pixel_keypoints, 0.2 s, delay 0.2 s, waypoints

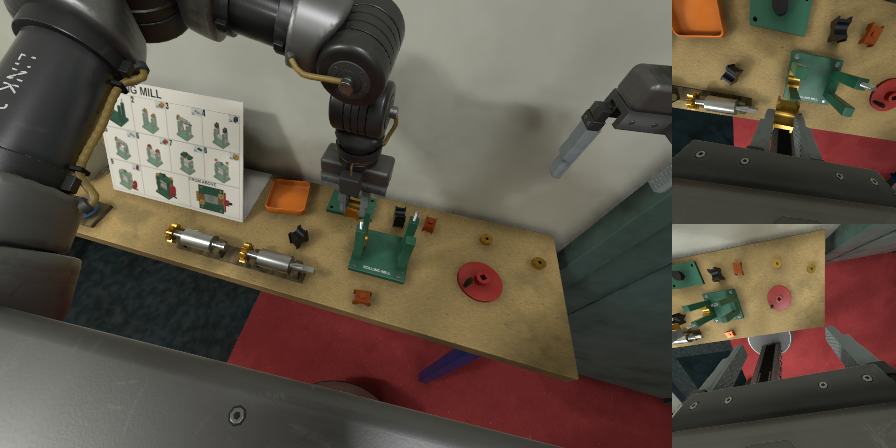R 349 -64 362, 0 59 81, 98 17 -13, 110. L 34 -33 543, 0 59 81, 94 27 -20, 27. Base. Head 12 54. Camera 1483, 0 -58 -81

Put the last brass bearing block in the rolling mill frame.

R863282502 L587399468577476478565472469 B500500501 E499500
